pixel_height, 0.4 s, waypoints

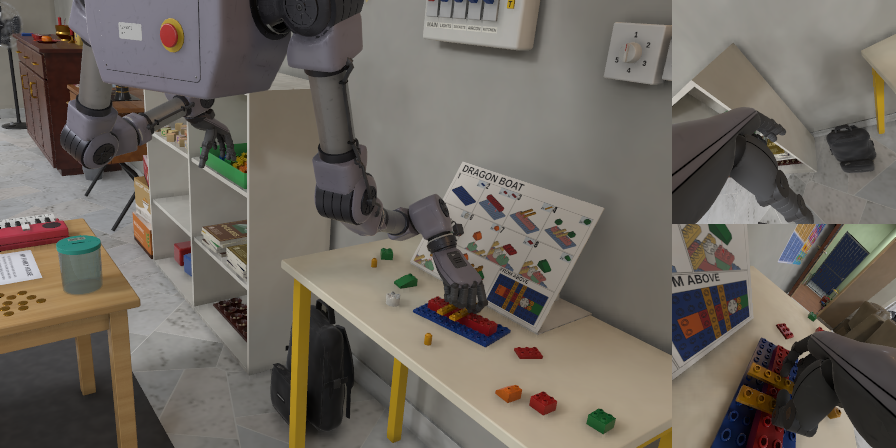R 305 617 1176, 3 100 -4, 56 -5 -83, 8, tips 15 30 107, 22 64 110, 5 43 74, -11 41 66, -27 38 59. L -308 428 1641, 0 100 0, -52 0 -85, 96, tips 15 12 123, 26 -105 124, 5 -106 125, -16 -106 122, -40 -102 103. Base. Camera 647, 2 34 94, 100 -5 0

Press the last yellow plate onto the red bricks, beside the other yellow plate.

R461308036499500500502t500498503i500499500m500500500r500500500l500500500 L215159219 B500500500
